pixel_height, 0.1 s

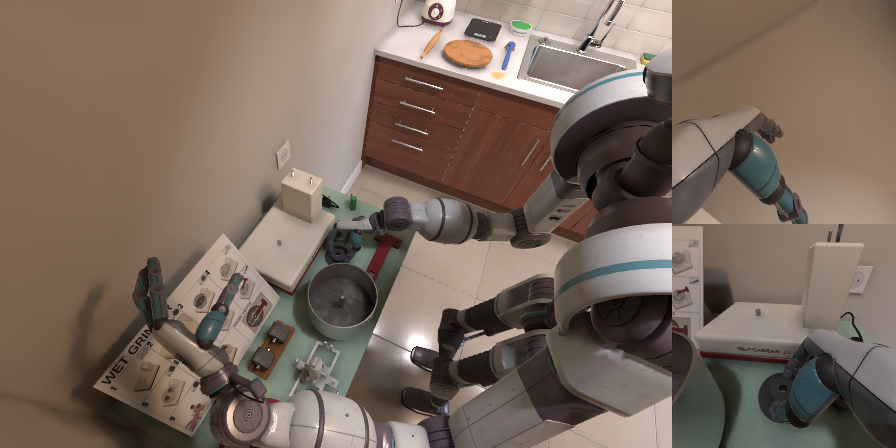R 54 1005 608, -30 87 -39, -80 -1 59, 25, tips 22 26 153, 22 89 154, 9 54 81. L -227 563 286, 1 -12 99, 91 41 5, 119, tips 21 14 152, 30 -130 154, 6 -130 154. Base. Camera 1030, 4 81 59, 100 -4 0

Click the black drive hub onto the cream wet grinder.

R338250034500500500485t502528493i504474493m500501498 L195274467 B500500500
